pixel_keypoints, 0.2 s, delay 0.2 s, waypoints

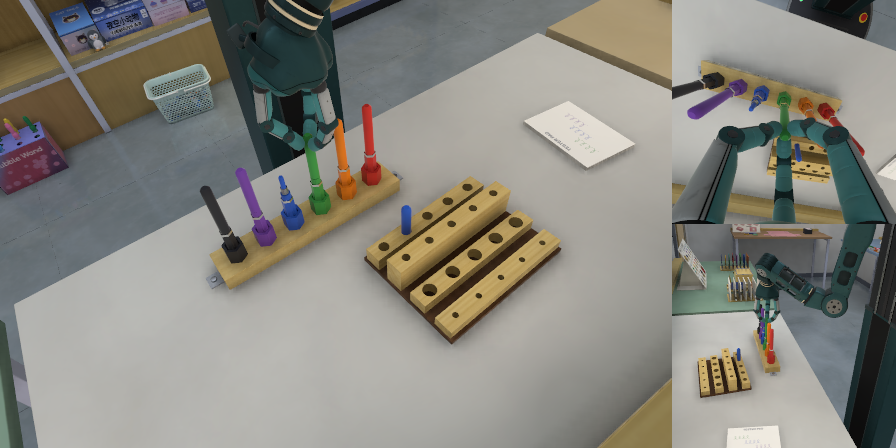R -40 -117 593, 12 64 76, 94 -32 12, 9, tips 0 -12 151, 12 7 151, -11 6 151. Camera 546, -11 -63 -77

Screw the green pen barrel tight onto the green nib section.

R452246497458375500482366497t500498500i502501500m498502500
